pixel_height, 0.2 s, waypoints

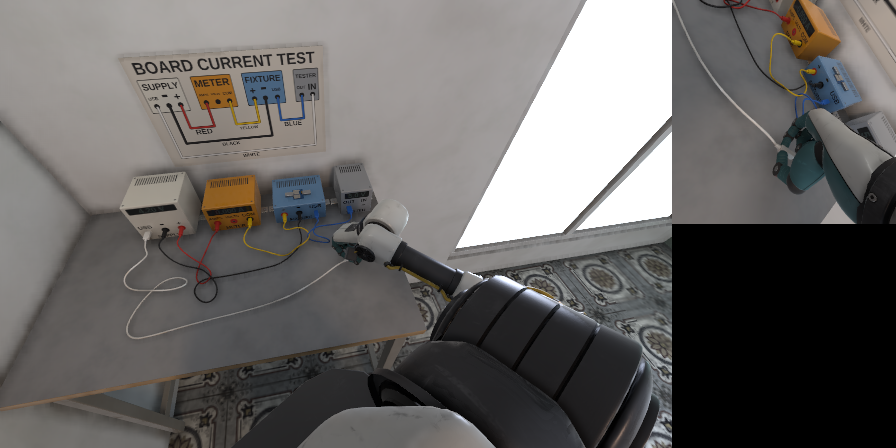R 33 649 441, 8 99 -7, -76 10 64, 0, tips 19 35 106, 20 52 107, 7 45 62, -10 43 56, -22 42 51. Base. Head -40 49. Camera 685, 0 75 66, 100 0 0

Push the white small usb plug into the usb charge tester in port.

R354252035496471493500t501509495i501490494m500499501r500500500l501500500 B500500500
